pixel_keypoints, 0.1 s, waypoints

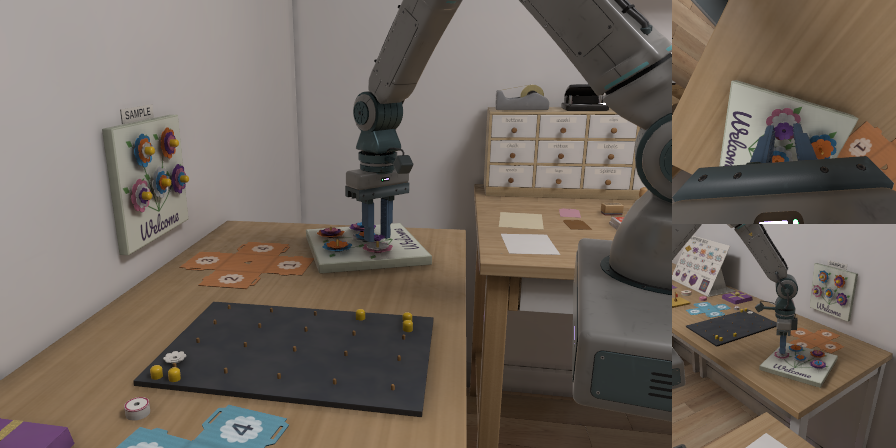R 77 17 1057, 2 96 29, -86 16 -49, 26. Base. Camera 1175, -2 -96 -28

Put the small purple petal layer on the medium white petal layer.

R540420500549512499532517502 B500500500
